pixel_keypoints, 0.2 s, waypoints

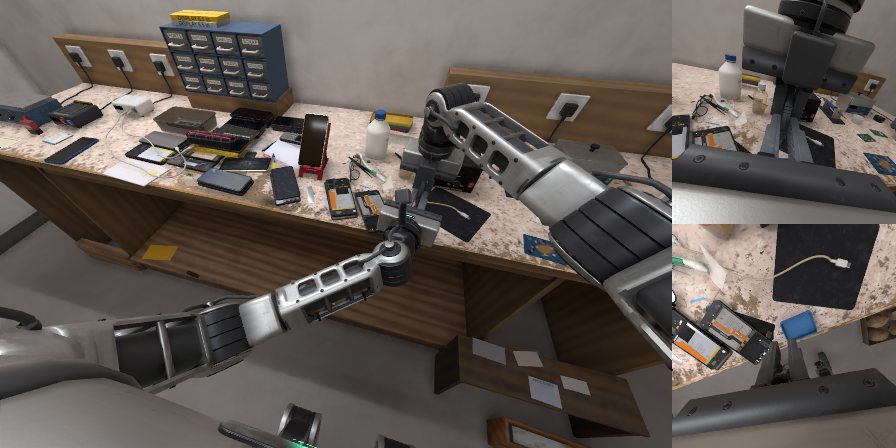R 196 -71 589, 4 60 80, 90 32 -29, 12. L 184 -62 562, 43 -61 66, 90 32 -29, 12. Camera 508, 0 -66 -75

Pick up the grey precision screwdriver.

R597389500571447507596459493 L568508500585459503576455497
